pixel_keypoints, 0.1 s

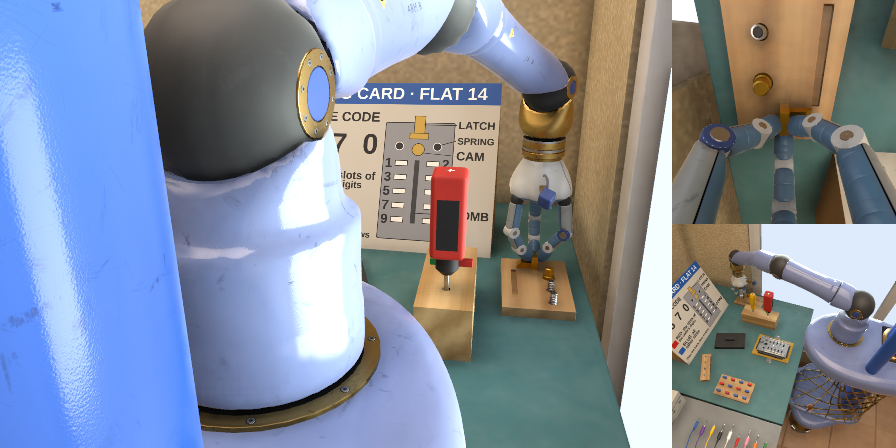R 305 41 959, 4 93 36, -74 -22 64, 5, tips 0 -11 146, 9 6 146, -8 5 146. Base. Camera 1197, -4 -93 -36

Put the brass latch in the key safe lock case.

R697409496697524498685520495t500509495i491494494m510494494
